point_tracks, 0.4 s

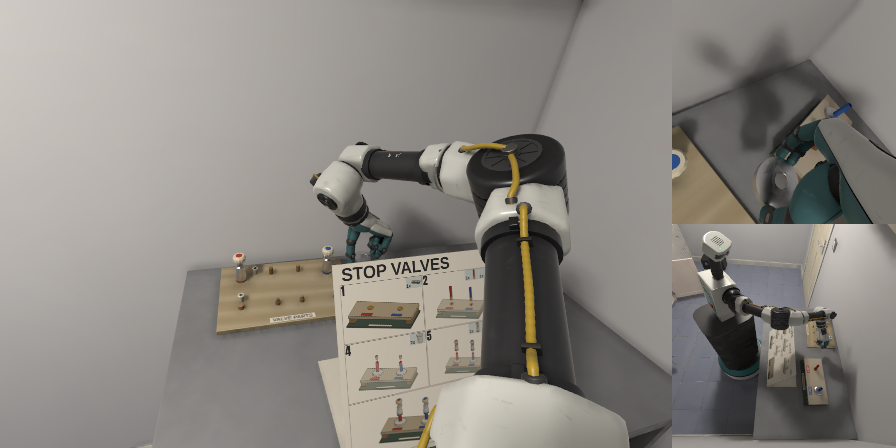R 67 74 756, -8 87 49, 83 -21 51, 52, tips 15 12 124, 24 79 125, 6 79 125, -10 41 58, -22 42 52. Base. Head -55 26. Camera 1406, 7 -87 -48
0: (370.1, 208.7, 0.697)
1: (351.0, 258.7, 0.737)
2: (375.4, 250.5, 0.774)
3: (0.015, 0.012, 0.124)
4: (0.024, 0.079, 0.125)
5: (0.006, 0.079, 0.125)
6: (-0.010, 0.041, 0.058)
7: (-0.022, 0.042, 0.052)
base: (0.000, 0.000, 0.000)
head: (-0.957, 0.452)

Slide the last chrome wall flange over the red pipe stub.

0: (402.1, 200.8, 0.696)
1: (382.8, 248.6, 0.747)
2: (405.5, 246.3, 0.761)
3: (0.015, 0.020, 0.124)
4: (0.024, 0.075, 0.125)
5: (0.006, 0.076, 0.125)
6: (-0.011, 0.042, 0.057)
7: (-0.021, 0.042, 0.052)
